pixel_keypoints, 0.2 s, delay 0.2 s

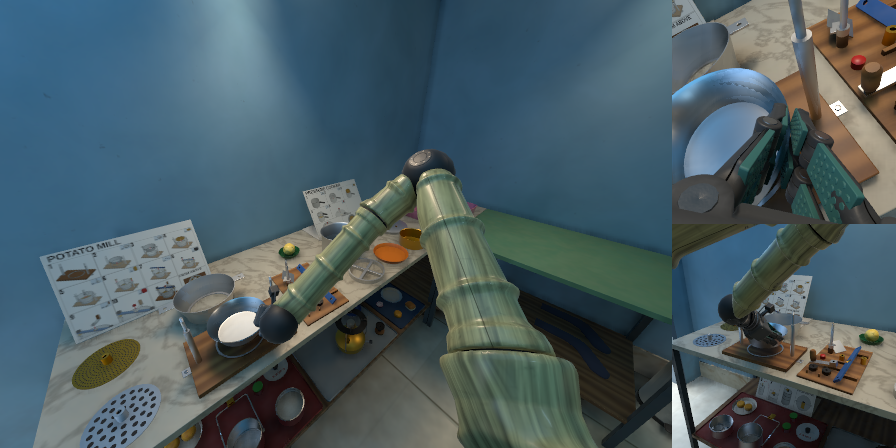R -222 288 712, -40 28 87, 88 38 29, 6. Camera 673, 0 -90 -45

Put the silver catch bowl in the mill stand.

R435640502427634503432636499
